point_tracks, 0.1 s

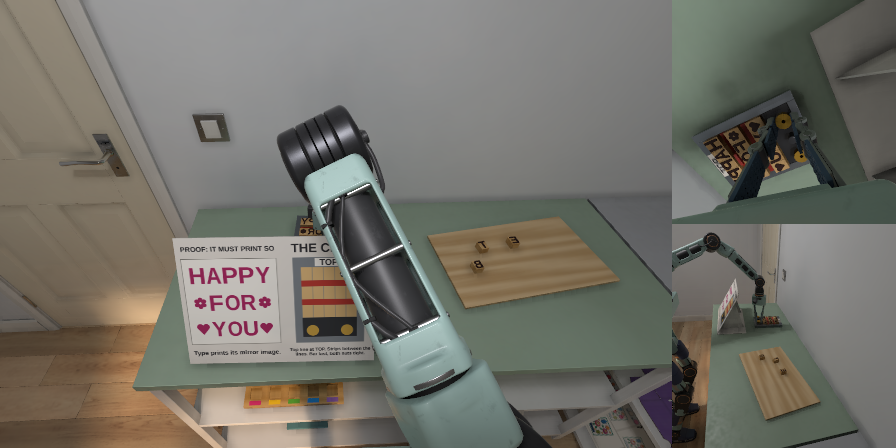R -19 74 933, -1 71 70, -20 69 -70, 24. Base. Camera 1566, 0 -71 -71
0: (327.7, 218.5, 0.849)
1: (329.8, 243.4, 0.949)
2: (326.4, 255.1, 0.918)
base: (0.000, 0.000, 0.000)

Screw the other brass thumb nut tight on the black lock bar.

0: (328.8, 218.4, 0.849)
1: (333.9, 245.0, 0.944)
2: (324.7, 253.1, 0.923)
